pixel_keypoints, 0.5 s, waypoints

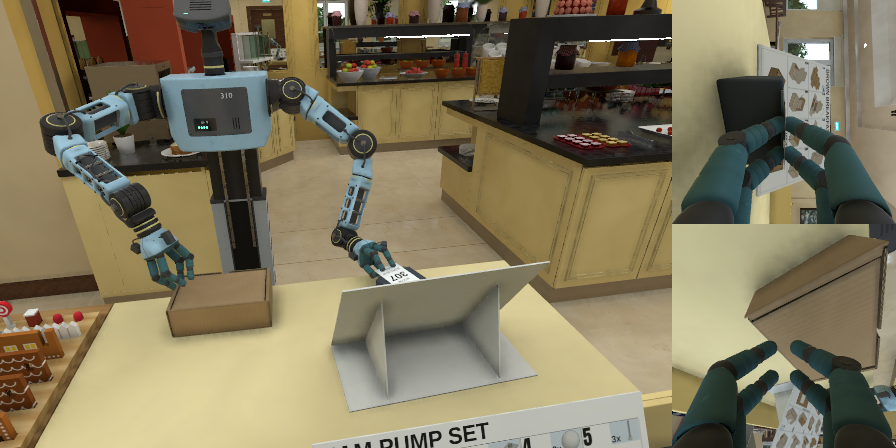R -381 136 991, 43 87 25, 35 -42 84, 13, tips 18 -15 131, 19 14 131, -19 14 131, -19 -14 131. L 143 125 1145, 52 36 -77, -3 -90 -44, 0, tips 19 6 130, 19 -5 131, -19 -5 131, -19 6 131. Base. Camera 1491, -3 -90 -44

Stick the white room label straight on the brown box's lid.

R319519500339588497350574503t500500500i500501500m500500500r500499500 L524516483548537481548546482t500481488i500530478m500530478r500468477 B500500500
